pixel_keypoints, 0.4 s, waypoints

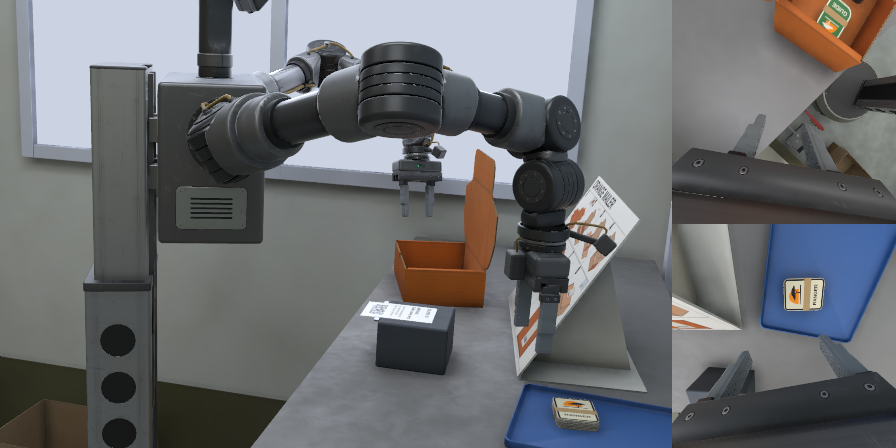R 276 150 1166, -5 97 23, 7 23 -97, 93. L 193 -29 1972, 0 100 -6, -95 -2 -33, 50. Base. Camera 500, 4 -98 -22

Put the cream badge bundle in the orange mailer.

R754570463736676464752721461 L579406500 B500500500
